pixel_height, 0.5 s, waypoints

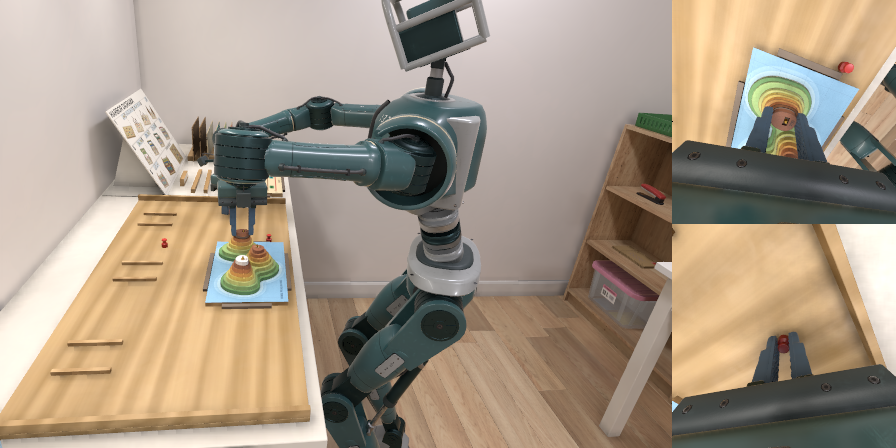R -280 551 1236, 0 100 0, 21 0 98, 14. L -186 490 984, 0 100 0, 97 0 26, 30. Base. Camera 574, 4 42 91, 100 -9 0

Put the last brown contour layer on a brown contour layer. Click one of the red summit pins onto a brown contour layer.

R226208023499500500486 L241231078500500500511 B500500500
